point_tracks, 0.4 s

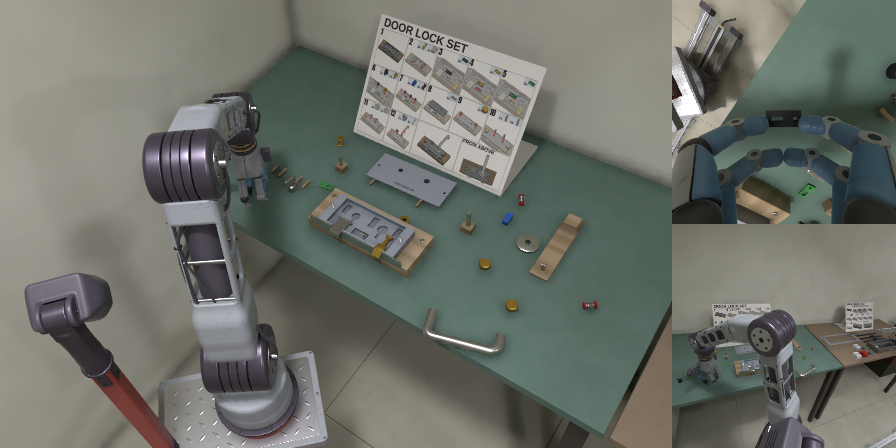R -183 -72 1502, 10 63 77, -6 -77 64, 29, tips 18 -22 131, 18 23 131, -18 7 127, -18 -9 127. Base. Camera 1143, -10 -63 -77
0: (245.8, 155.5, 1.410)
1: (256.3, 199.9, 1.487)
2: (256.8, 184.4, 1.518)
3: (0.018, -0.022, 0.131)
4: (0.018, 0.023, 0.131)
5: (-0.018, 0.007, 0.127)
6: (-0.018, -0.009, 0.127)
base: (0.000, 0.000, 0.000)

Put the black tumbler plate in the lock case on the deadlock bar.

0: (269.6, 153.3, 1.347)
1: (274.8, 196.6, 1.431)
2: (283.8, 186.5, 1.448)
3: (0.018, -0.014, 0.128)
4: (0.018, 0.011, 0.127)
5: (-0.018, 0.006, 0.127)
6: (-0.018, -0.008, 0.127)
